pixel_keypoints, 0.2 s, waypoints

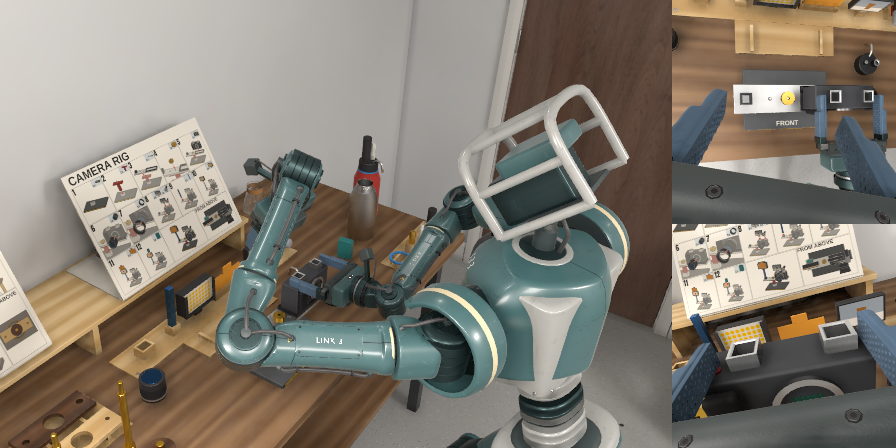R -59 105 1598, -85 -29 45, 53 -40 75, 108. L -125 16 1356, -32 50 81, 71 -44 55, 85. Base. Camera 1120, 5 -85 -53

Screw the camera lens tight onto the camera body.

R530594493468589495499550495 L425484516429520513398569506 B500500500
